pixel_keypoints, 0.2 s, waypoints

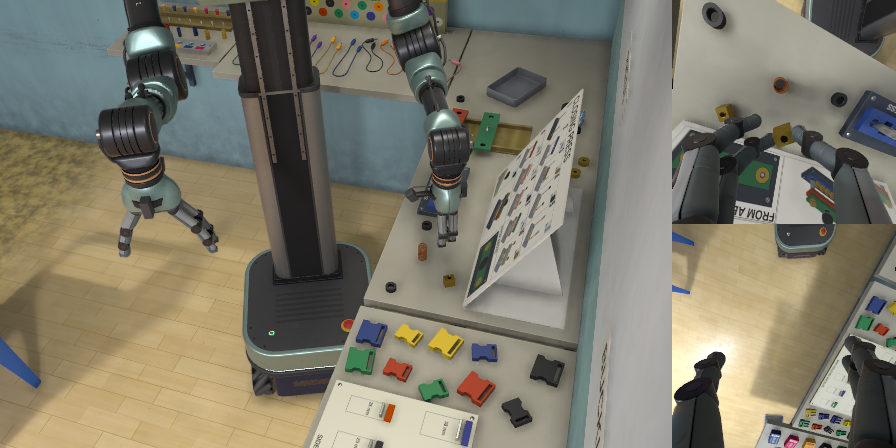R -282 35 1144, 7 73 68, 100 -10 0, 126, tips 0 -75 146, 12 74 147, -12 74 147. L 233 13 1467, 8 68 73, -3 -73 69, 23, tips 0 17 145, 12 -33 147, -12 -16 147. Base. Camera 1102, -8 -73 -68

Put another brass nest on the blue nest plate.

R314449500290536500376523500 L626410531619463525625476533t500492497i500500500m500514495 B500500500
